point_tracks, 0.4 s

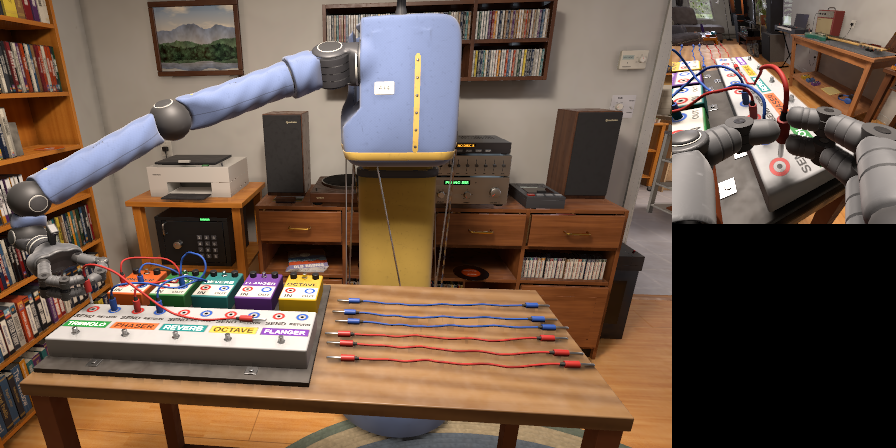R -555 135 905, 81 40 -42, -55 29 -79, 5, tips 0 -16 159, 15 12 161, -15 13 162. Base. Camera 537, -1 -95 -33
0: (57.4, 260.1, 0.955)
1: (91.5, 281.4, 0.915)
2: (79.9, 286.0, 0.895)
3: (0.000, -0.016, 0.159)
4: (0.015, 0.012, 0.161)
5: (-0.015, 0.013, 0.162)
base: (0.000, 0.000, 0.000)

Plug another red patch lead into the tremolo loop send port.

0: (58.0, 261.2, 0.956)
1: (90.9, 283.2, 0.914)
2: (81.7, 286.8, 0.898)
3: (0.000, -0.003, 0.152)
4: (0.015, 0.003, 0.155)
5: (-0.015, 0.001, 0.155)
